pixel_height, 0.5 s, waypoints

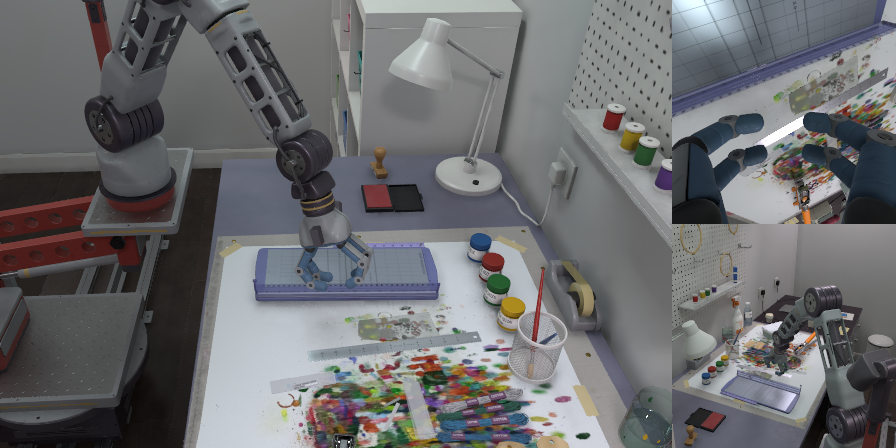R 20 767 840, 26 93 -28, 93 -32 -20, 36, tips 18 -26 131, 18 26 130, -18 26 130, -18 -26 131. Base. Camera 853, 1 60 80, 100 -2 0

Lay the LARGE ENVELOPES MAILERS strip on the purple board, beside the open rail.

R319319083518566480501t500500500i500500500m500499500r500501500 B500500500
